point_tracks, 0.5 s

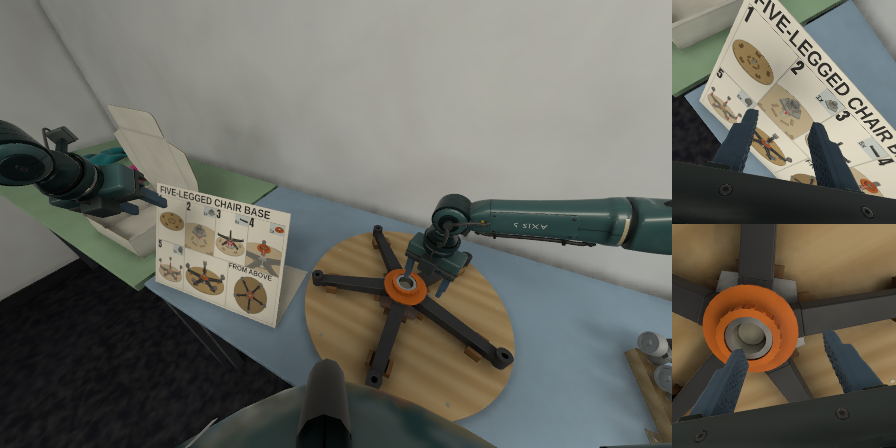R 214 142 550, -1 77 64, 74 44 -51, 72. L -396 -38 468, -2 22 98, 96 -26 7, 48. Base. Camera 577, 0 -77 -64
0: (437.0, 246.6, 0.473)
1: (405.5, 270.7, 0.573)
2: (440.7, 292.1, 0.526)
10: (83.5, 181.7, 0.351)
11: (162.2, 200.5, 0.470)
12: (128.6, 208.7, 0.465)
base: (0.000, 0.000, 0.000)

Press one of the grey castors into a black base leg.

0: (454.3, 252.5, 0.449)
1: (416.6, 281.3, 0.539)
2: (458.0, 295.4, 0.510)
10: (83.4, 181.7, 0.351)
11: (162.1, 200.5, 0.470)
12: (128.5, 208.7, 0.465)
